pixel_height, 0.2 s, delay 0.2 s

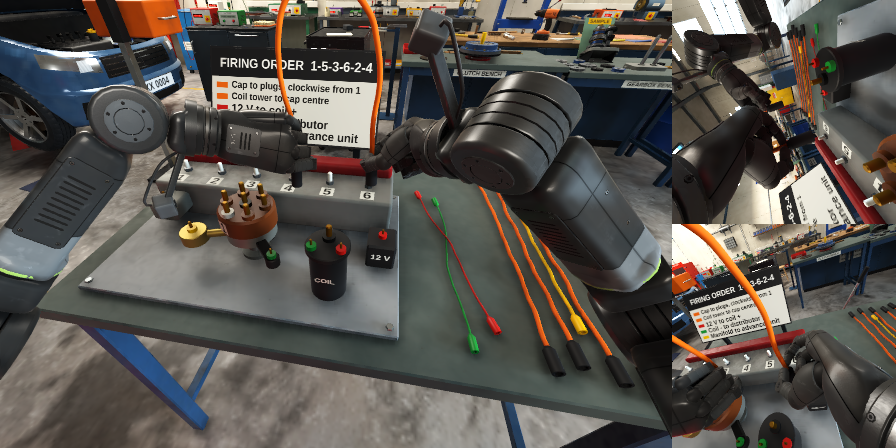R 44 201 383, -70 62 36, 47 1 88, 0, tips 18 41 106, 20 59 106, 7 45 63, -10 43 56, -22 42 51. L -57 211 419, 41 44 80, -89 1 45, 0, tips 18 -37 106, 19 -53 108, 7 -45 62, -10 -43 56, -22 -42 51. Base. Head 0 30. Camera 444, 0 65 76, 100 0 0

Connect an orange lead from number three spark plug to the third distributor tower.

R365161243500500500500t502513492i501490496m500500500r500501499l500500500 L300156233500500500501t501487493i502513492m500500500r500500500l500500500 B500506495 E499501
